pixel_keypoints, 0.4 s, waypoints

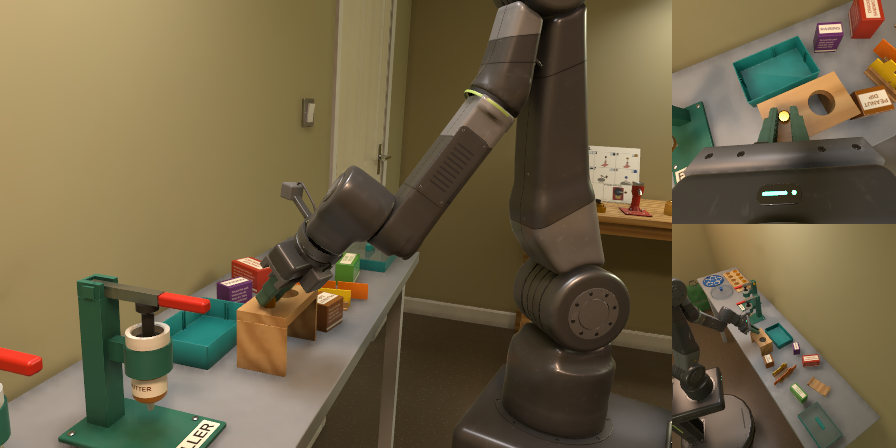R -100 108 816, -56 61 57, 61 -16 77, 16. Base. Camera 410, 4 -97 -23

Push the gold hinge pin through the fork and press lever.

R476520495428592503438587488
